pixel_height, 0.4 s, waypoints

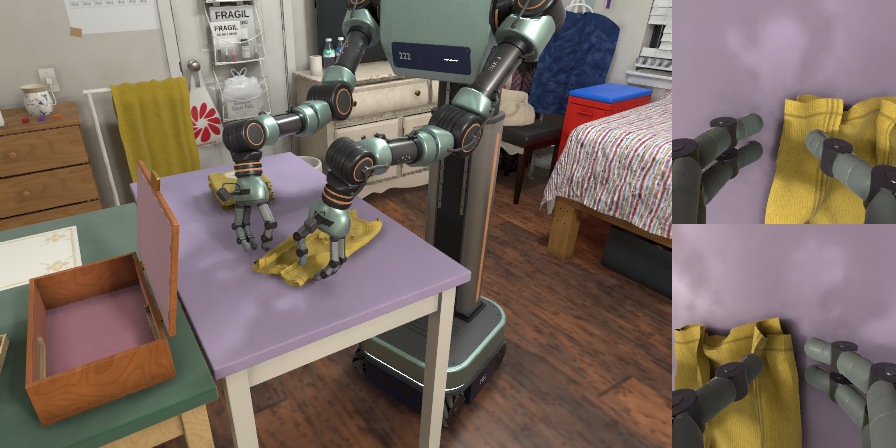R -189 516 913, 7 93 -35, -77 28 57, 31, tips 0 -25 146, 12 23 147, -12 23 147. L -62 518 820, -34 94 -1, -77 -27 57, 32, tips 0 25 146, 12 -24 147, -12 -24 147. Base. Camera 563, -1 46 89, 100 3 0

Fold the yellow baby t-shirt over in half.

R261252025527497518502t500498500i500502500m500502500 L307270024495500468501t500501500i500500500m500498500 B500500500
